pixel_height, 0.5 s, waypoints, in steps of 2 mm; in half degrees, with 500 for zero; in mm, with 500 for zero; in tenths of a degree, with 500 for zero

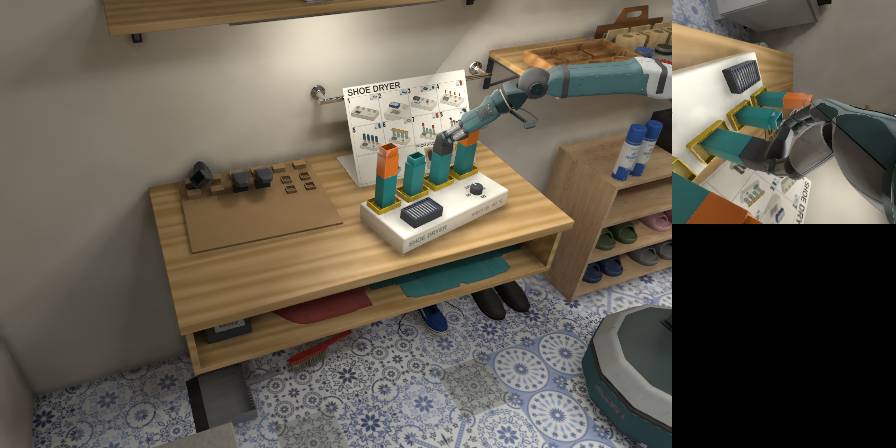R 332 716 1299, -37 74 56, -81 3 -58, 39, tips 14 20 124, 24 73 125, 6 74 125. Base. Camera 1751, 1 62 78, 100 -1 0

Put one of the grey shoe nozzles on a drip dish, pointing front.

R455135517500500500496t500499500i500501500m500501500 B500500500
